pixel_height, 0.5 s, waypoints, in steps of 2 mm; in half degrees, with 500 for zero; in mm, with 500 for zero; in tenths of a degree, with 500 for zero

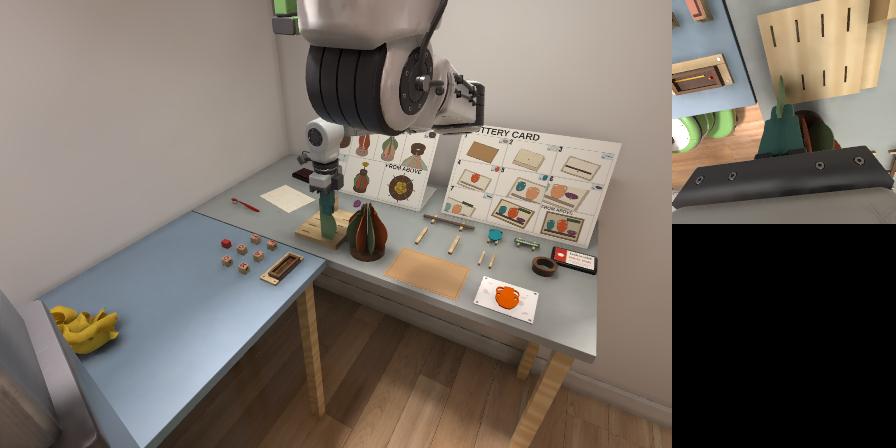R -42 528 874, 0 100 0, 52 0 85, 3. Base. Camera 1452, -2 55 83, 100 4 0

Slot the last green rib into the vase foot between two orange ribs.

R327204470500500500497 B500500500
